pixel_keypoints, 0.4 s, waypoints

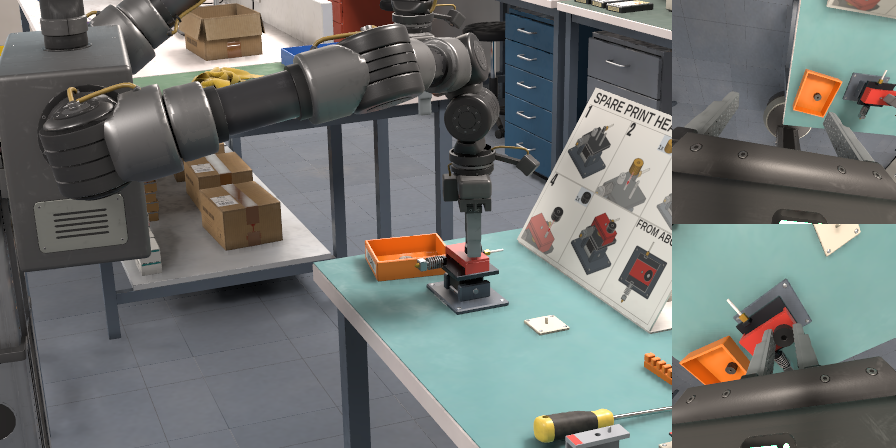R 212 33 1729, 5 94 33, -4 33 -94, 24. L 137 -215 1947, 5 94 33, 21 32 -92, 110. Camera 712, -5 -94 -33

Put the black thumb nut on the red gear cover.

R634421501633522505636542497 L576212500
